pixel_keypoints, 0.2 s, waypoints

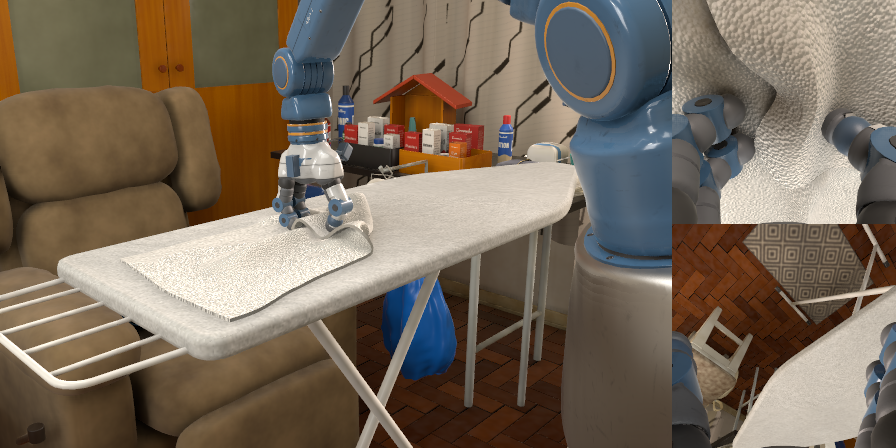R 400 -179 920, 1 96 28, -100 1 0, 115, tips 0 -72 116, 15 70 117, -15 70 117. L -33 -10 1022, 7 97 23, 77 9 -63, 45, tips 0 36 116, 15 -33 117, -15 -31 117. Camera 1179, -1 -96 -28

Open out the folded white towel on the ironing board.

R798168500 L473374499504497488453486511t500520497i500482499m500477498
